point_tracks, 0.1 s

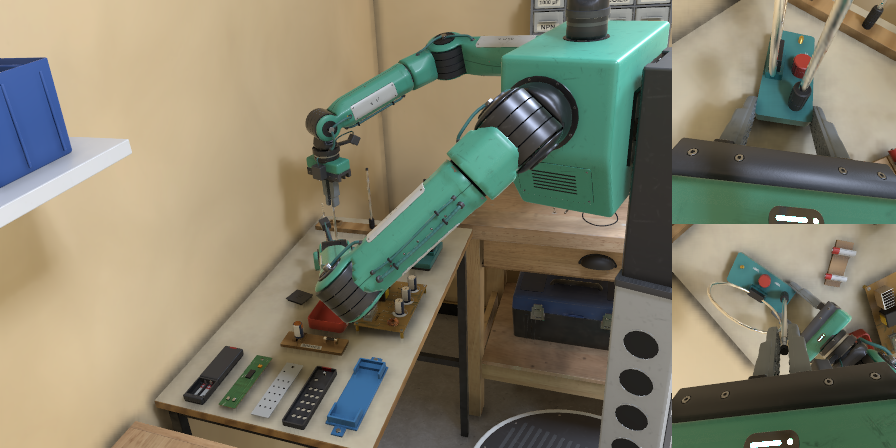R -9 -61 1653, 11 88 46, 74 24 -63, 10. L 0 103 1722, 1 14 99, 99 -13 1, 58. Base. Camera 887, -11 -89 -45
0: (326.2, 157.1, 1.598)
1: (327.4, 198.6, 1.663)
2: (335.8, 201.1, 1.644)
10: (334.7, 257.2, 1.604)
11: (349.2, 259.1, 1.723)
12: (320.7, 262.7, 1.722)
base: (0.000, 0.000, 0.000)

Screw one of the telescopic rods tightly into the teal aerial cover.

0: (326.2, 157.3, 1.597)
1: (324.6, 200.0, 1.657)
2: (338.1, 200.1, 1.648)
10: (334.8, 257.4, 1.604)
11: (348.2, 259.6, 1.724)
12: (321.9, 262.8, 1.723)
